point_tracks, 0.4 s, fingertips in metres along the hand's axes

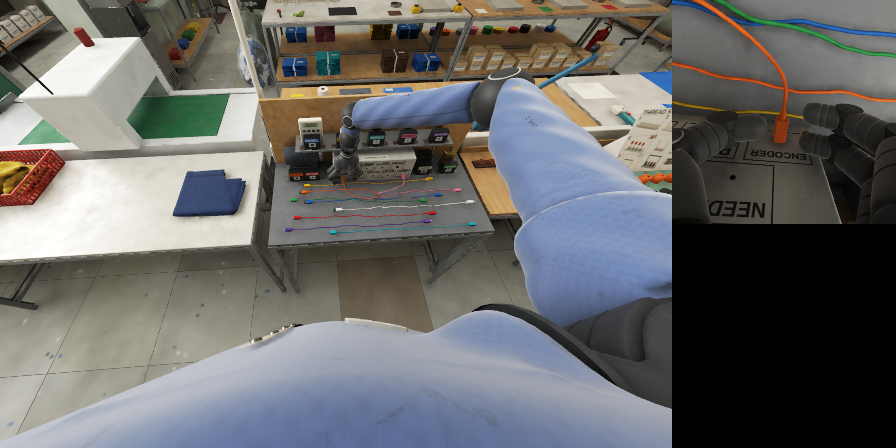R 39 -215 1098, -5 43 90, -99 11 -11, 30, tips 0 -27 159, 15 26 160, -15 25 160. Base. Camera 878, 0 -52 -86
0: (345.1, 162.7, 0.990)
1: (347.8, 178.8, 1.101)
2: (337.9, 179.7, 1.095)
3 thumb: (0.000, -0.027, 0.159)
4 index: (0.015, 0.026, 0.160)
5 middle: (-0.015, 0.025, 0.160)
base: (0.000, 0.000, 0.000)

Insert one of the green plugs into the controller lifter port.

0: (339.7, 162.5, 0.958)
1: (342.6, 178.3, 1.071)
2: (332.6, 181.4, 1.059)
3 thumb: (0.000, -0.028, 0.159)
4 index: (0.015, 0.027, 0.160)
5 middle: (-0.015, 0.027, 0.160)
